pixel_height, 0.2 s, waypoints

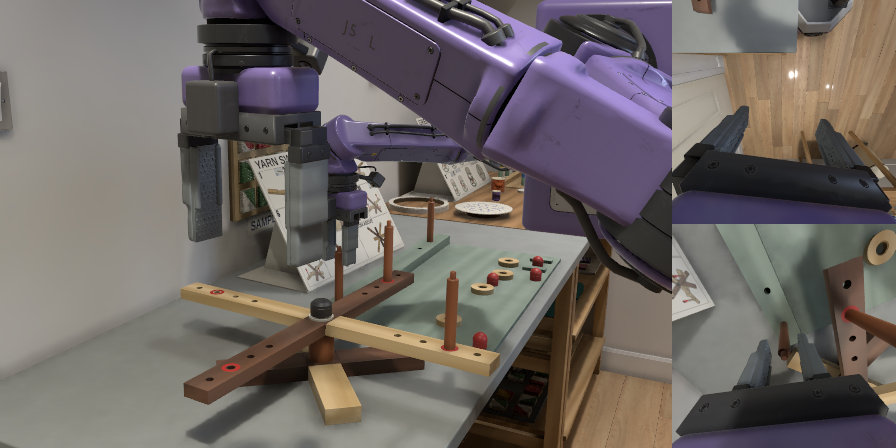R 7 368 1243, 0 100 -1, 75 -1 -66, 38. L -62 136 515, 0 100 0, 78 0 -62, 94. Base. Camera 490, 0 24 97, 100 0 0

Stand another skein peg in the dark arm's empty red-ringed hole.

R338257118500500500500 L251234354 B500500500
